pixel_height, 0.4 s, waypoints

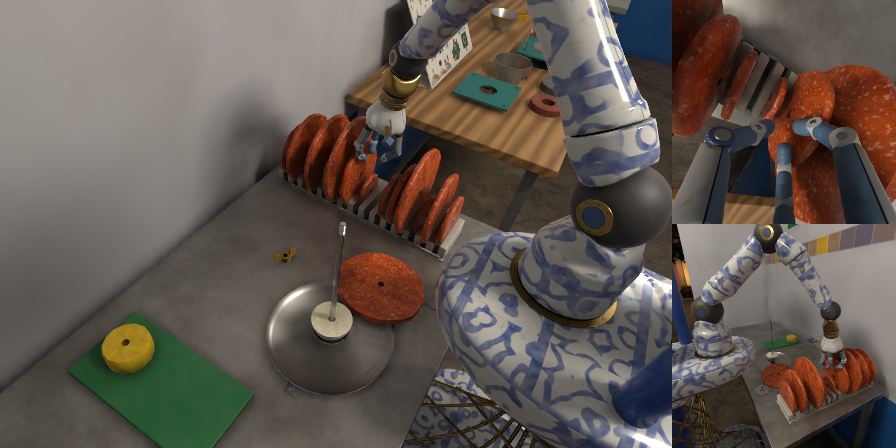R 129 610 839, -15 99 9, -83 -17 53, 25, tips 0 -21 146, 18 10 147, -18 10 146. Base. Camera 767, 5 71 70, 100 -7 0

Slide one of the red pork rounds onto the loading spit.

R368177089500500500501t500500500i500500500m500500500
